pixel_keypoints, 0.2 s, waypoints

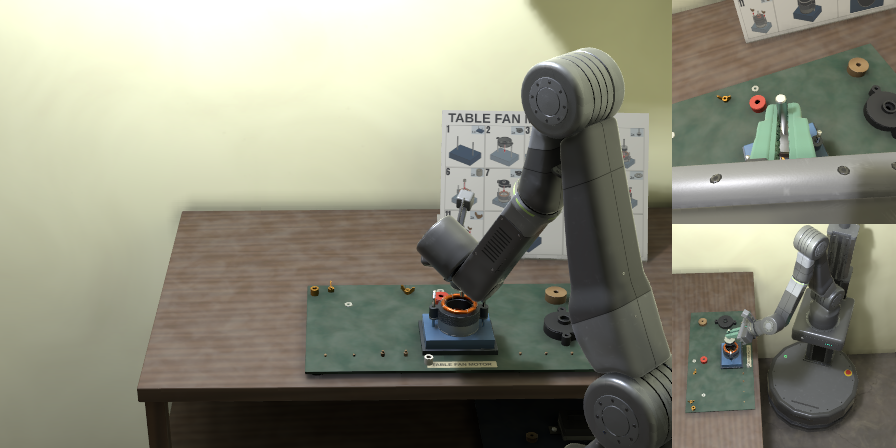R 220 63 1922, 22 13 97, 96 11 -24, 7. Camera 1965, 0 -89 -46

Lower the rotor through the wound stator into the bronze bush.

R614554503617563502629565503
